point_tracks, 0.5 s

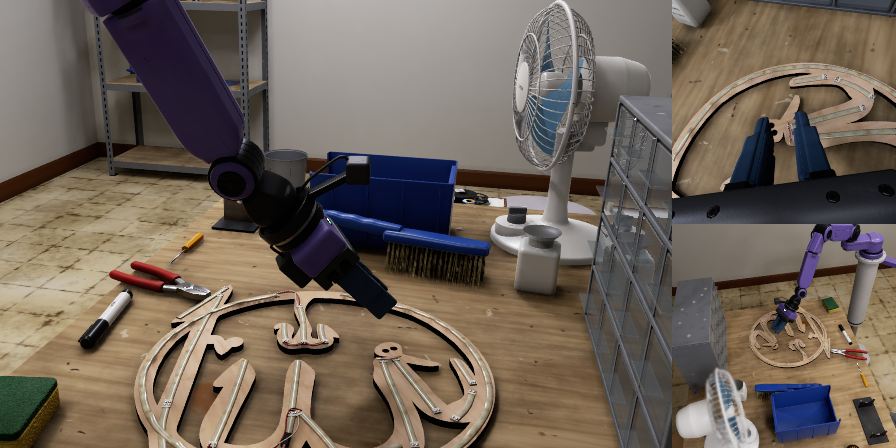R 45 81 759, 66 63 41, 24 35 -91, 23. Camera 431, 2 -94 -35
0: (302.1, 228.9, 0.709)
1: (369.8, 287.5, 0.778)
2: (381.0, 304.6, 0.739)

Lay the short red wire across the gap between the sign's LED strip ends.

0: (284.5, 201.7, 0.695)
1: (351.4, 258.6, 0.778)
2: (369.9, 286.9, 0.709)
